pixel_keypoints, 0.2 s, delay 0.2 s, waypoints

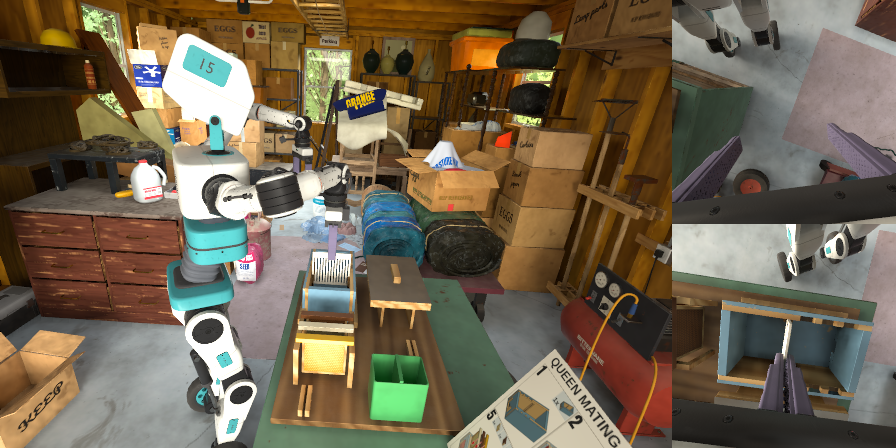R -13 96 1088, -5 93 38, 3 -37 93, 3. L -150 -173 1542, -5 93 37, -44 -36 83, 128. Base. Camera 689, 5 -93 -37

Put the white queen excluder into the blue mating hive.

R495511516494565519494562511 L465399501 B500500500
